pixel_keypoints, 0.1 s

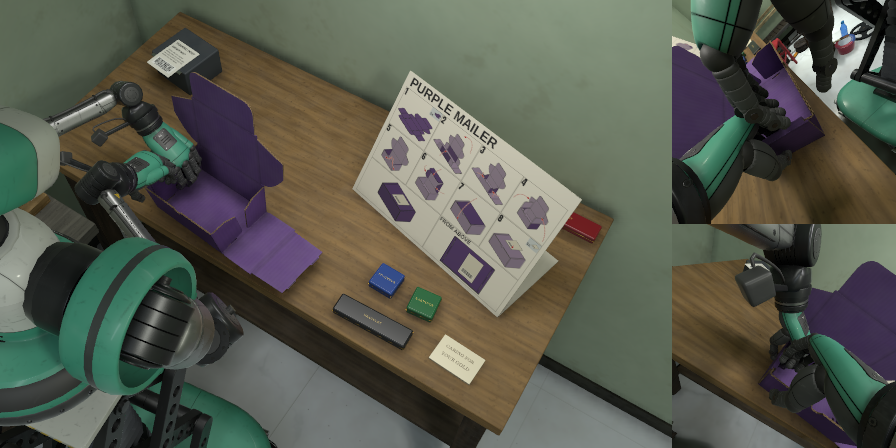R -385 -78 1492, -1 43 90, 47 -79 38, 43, tips 15 18 124, 21 77 125, 4 75 125, -13 76 122, -28 78 109. L -350 -96 1583, -1 53 85, -80 -51 30, 4, tips 15 -42 120, 21 -61 123, 4 -62 124, -12 -65 122, -28 -66 109. Base. Camera 2103, 0 -54 -84

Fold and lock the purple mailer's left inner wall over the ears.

R302400507306466504325427507t500500500i500502501m500502500r500499500l500500500 L329380501336428500342433502t504473486i499519493m500515495r500506500l500504500 B500500500
